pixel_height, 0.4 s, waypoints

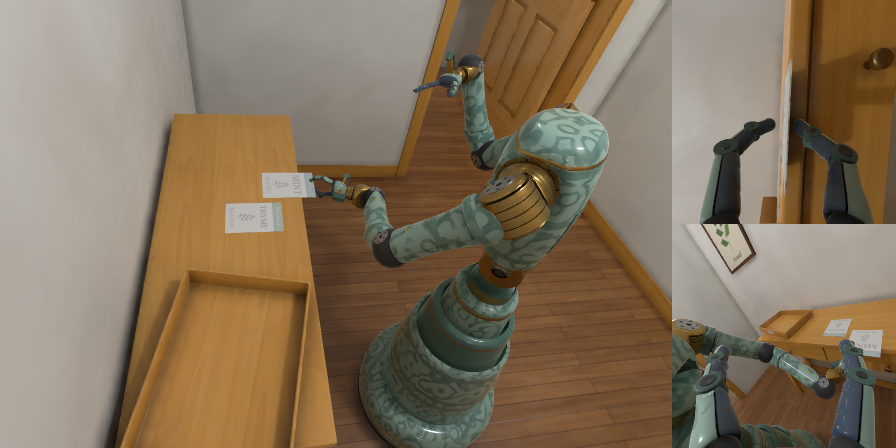R 297 493 934, -67 7 -74, -67 36 65, 83, tips 0 -50 96, 0 49 97. L 29 776 881, -96 3 26, 2 100 -1, 14, tips 0 13 96, 0 -12 96. Camera 779, 9 72 69, 99 -12 0

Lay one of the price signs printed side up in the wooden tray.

R433091286500500500500 L310183003501500502501t500498501i500501501
